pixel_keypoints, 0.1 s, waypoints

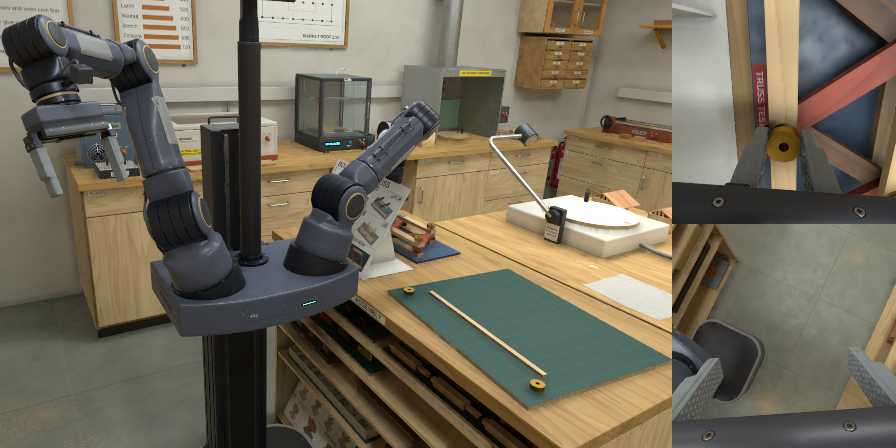R -392 -69 852, 32 94 12, -48 27 -84, 110. L 185 -12 1856, -4 94 33, 90 -10 42, 27. Base. Camera 675, 4 -94 -33

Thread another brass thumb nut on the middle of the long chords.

R226326501288423500217447501 L555443500558494493547492508 B500500500
